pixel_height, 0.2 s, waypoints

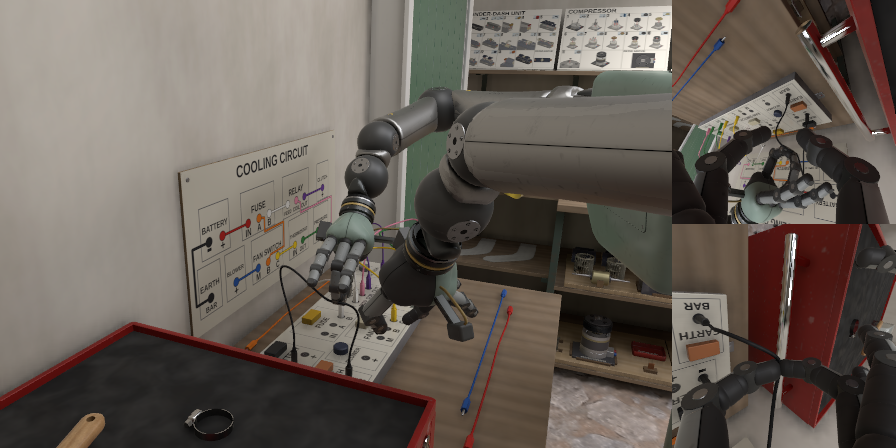R 1 358 761, -23 69 -69, -12 -72 -68, 0, tips 0 -12 130, 23 78 145, 0 2 132, -23 78 145. L 81 329 639, -15 83 54, -92 9 -39, 24, tips 0 22 145, 23 -102 129, 0 -20 147, -23 -102 130. Base. Camera 544, 0 29 96, 100 -1 0

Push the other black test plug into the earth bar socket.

R336315167515494499501t500507495i500501500m500486490r500500500 L406317229499502499500t500500500i500501501m500500499r500499500 B500500500
